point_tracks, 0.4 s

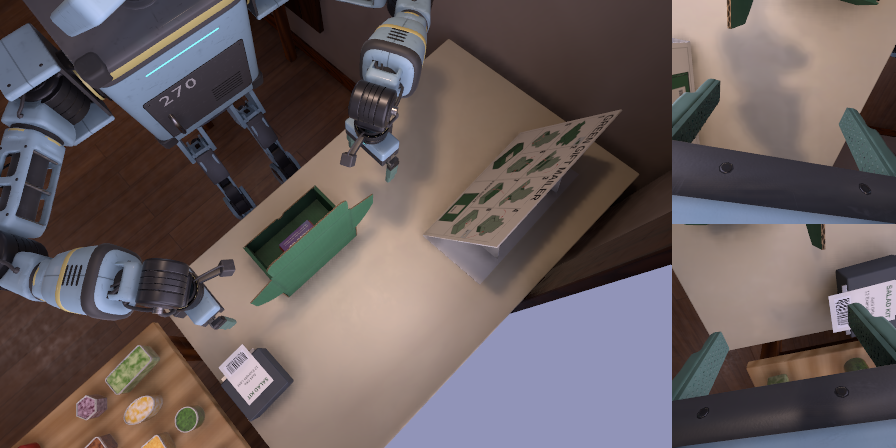R -255 160 824, 8 32 94, 68 68 -29, 110. L 80 -147 906, 7 32 95, -67 -69 28, 110. Base. Camera 1049, -9 -31 -95
0: (186.4, 291.7, 0.711)
1: (193.5, 278.1, 0.843)
2: (230.5, 324.3, 0.805)
10: (370.9, 129.9, 0.793)
11: (350.7, 140.5, 0.925)
12: (390.5, 177.1, 0.888)
base: (0.000, 0.000, 0.000)

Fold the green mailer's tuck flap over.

0: (186.3, 291.9, 0.711)
1: (193.5, 278.3, 0.842)
2: (230.5, 324.4, 0.805)
10: (377.7, 128.6, 0.781)
11: (356.4, 139.4, 0.913)
12: (396.9, 176.4, 0.876)
